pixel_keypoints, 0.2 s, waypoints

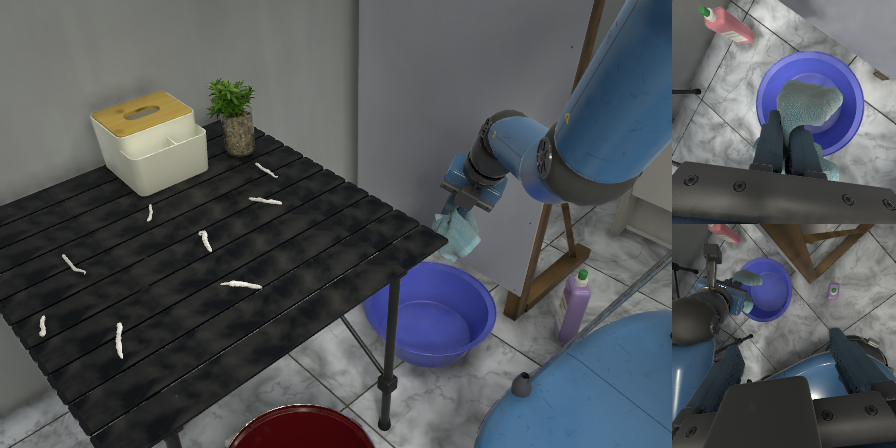R 418 -160 895, -26 57 78, 96 5 29, 94. L 209 -20 1120, -23 51 83, 88 47 -5, 10. Camera 984, 0 -79 -61

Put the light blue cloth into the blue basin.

R843235500 L640440511619500510606490510
